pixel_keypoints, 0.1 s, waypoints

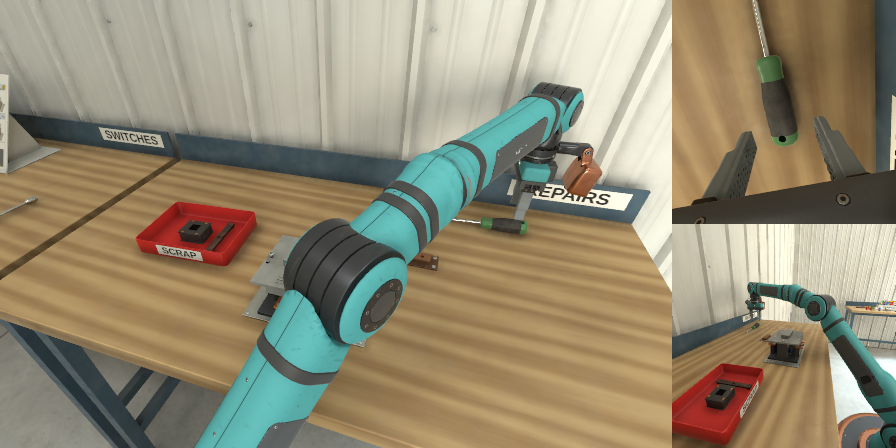R 413 -40 802, 2 81 59, 29 -57 77, 56. Base. Camera 515, -2 -81 -59

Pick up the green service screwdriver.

R692426526677508525675481523 B500499500
